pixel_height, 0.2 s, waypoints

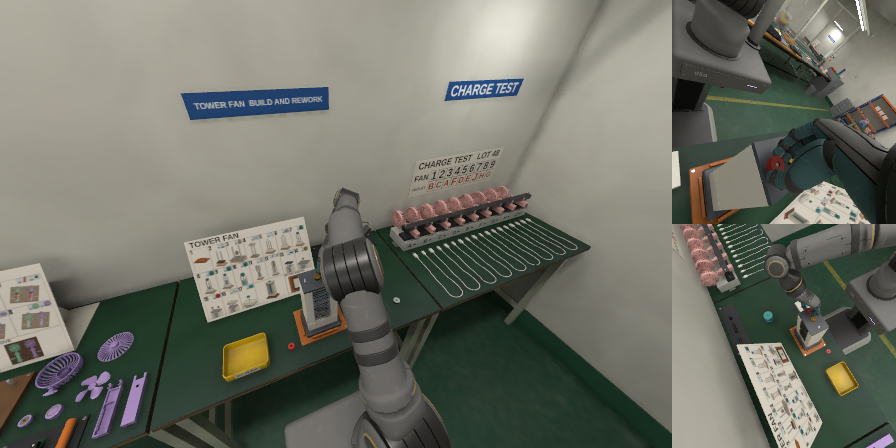R -21 519 455, 0 100 0, -58 0 -81, 16, tips 12 24 104, 20 53 105, 5 53 105. Base. Camera 775, 0 60 80, 100 0 0

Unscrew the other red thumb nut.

R328269257500516500503t500499500i500502500m500502500 B500500500
